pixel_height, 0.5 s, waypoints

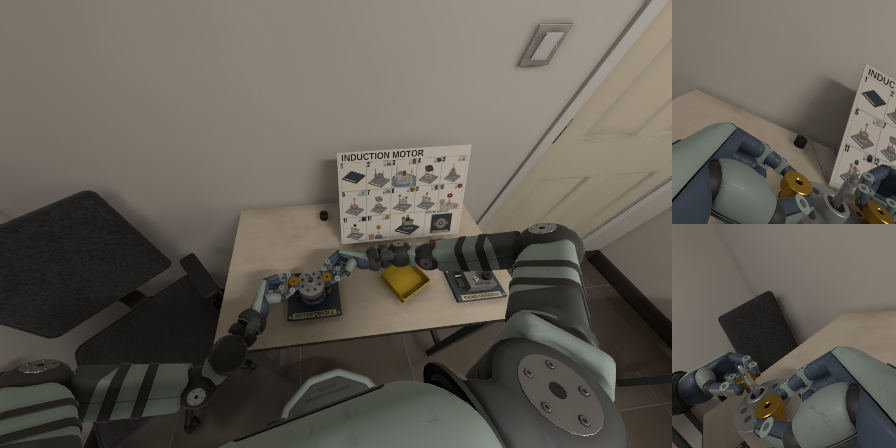R -20 547 267, -70 21 -68, -70 1 72, 9, tips 13 24 104, 13 54 105, 5 38 52, -8 36 47. L -111 548 252, 86 22 46, 48 1 -88, 10, tips 14 -23 104, 14 -52 105, 5 -38 52, -8 -36 46. Base. Head -16 51. Camera 647, 0 78 63, 100 0 0

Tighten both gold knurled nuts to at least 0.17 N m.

R327276100500515500491t505536482i507465480m500500500r500500500 L292281098500500500490t504464482i507534479m500500501r500500500 B500500500
